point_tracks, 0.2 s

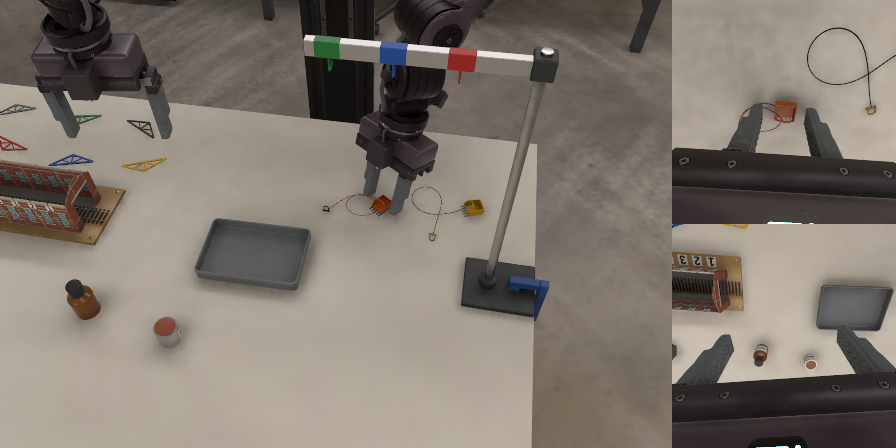R -274 -122 781, 4 63 77, 100 2 -7, 110. L 72 -41 947, -14 75 65, 69 54 -48, 44. Camera 729, -4 -63 -77
0: (82.9, 43.5, 0.688)
1: (66.6, 125.0, 0.785)
2: (167.5, 125.9, 0.776)
10: (398.8, 129.0, 0.870)
11: (398.0, 206.9, 0.932)
12: (367.4, 185.1, 0.962)

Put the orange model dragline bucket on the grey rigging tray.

0: (83.0, 43.8, 0.688)
1: (66.6, 125.3, 0.785)
2: (167.5, 126.2, 0.776)
10: (399.0, 129.2, 0.870)
11: (389.1, 200.6, 0.941)
12: (376.2, 191.3, 0.954)
